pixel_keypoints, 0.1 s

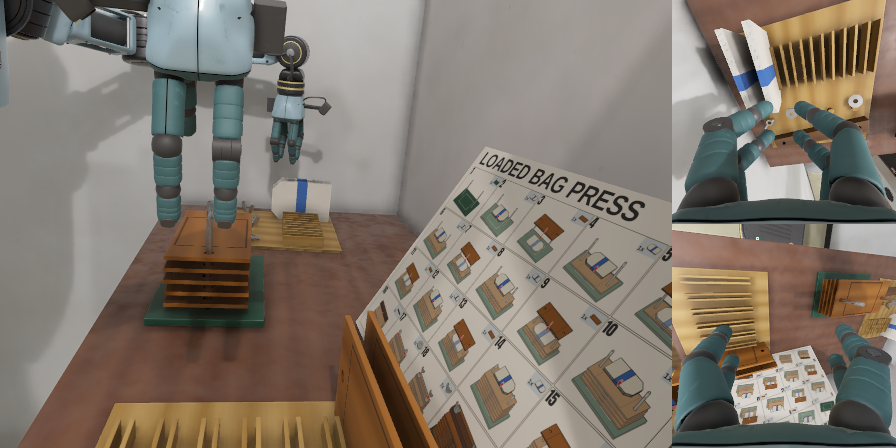R -103 -50 387, -15 78 61, -13 -62 77, 107, tips 19 -62 131, 19 62 131, -19 61 131, -19 -62 131. L -112 -157 1123, -10 93 35, -12 34 -93, 21, tips 19 18 131, 19 -19 131, -19 -18 131, -19 18 131. Base. Camera 333, 10 -96 -27

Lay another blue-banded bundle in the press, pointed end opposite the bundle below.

R367163499360481494373346503t500501500i500500500m500500500r500500500 L456330527453410531453404525t500500500i500500500m500500500r500500500 B500500500
